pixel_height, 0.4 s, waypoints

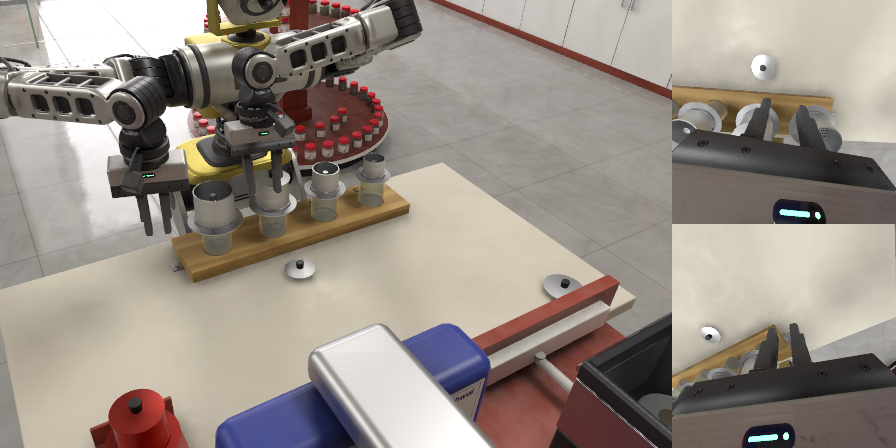R -259 556 759, 0 100 0, -96 0 -27, 17. L -104 558 887, 6 99 -15, -92 0 -39, 37. Base. Camera 737, 2 58 81, 100 -4 0

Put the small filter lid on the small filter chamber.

R157225181 L287221112511451507500 B500500500
